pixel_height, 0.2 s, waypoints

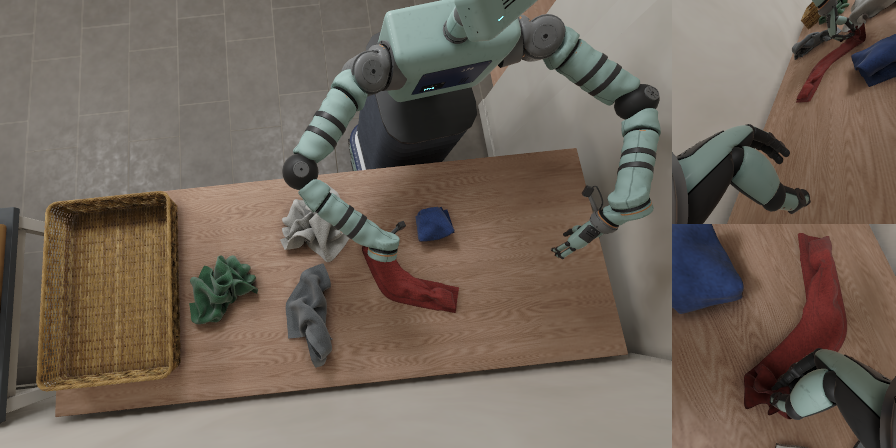R 107 1144 172, -27 76 59, 33 65 -69, 0, tips 13 35 103, 17 46 105, 3 47 104. L 627 1036 152, 0 100 0, 61 0 79, 46, tips 13 -10 105, 18 -69 106, 3 -69 106. Base. Camera 1186, -1 98 20, 100 1 0

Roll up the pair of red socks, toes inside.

R375243039512501507500t501512495i499490496m500497499 L560241150500500500501t500500500i500500500m500500500
